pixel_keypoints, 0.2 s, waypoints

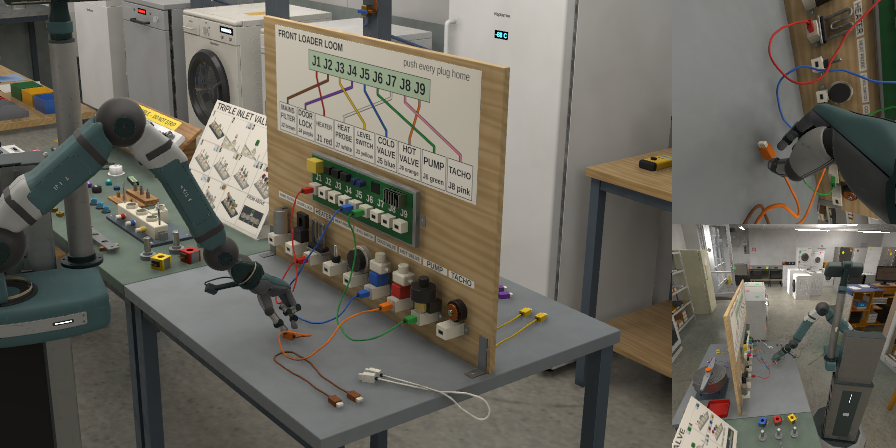R -105 226 2270, 40 92 1, 60 -27 76, 8, tips 15 31 124, 16 63 126, 6 44 74. Base. Camera 995, -1 -94 -33

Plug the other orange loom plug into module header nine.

R429579498447655499453650497t500500500i500500500m500500500 B500500500
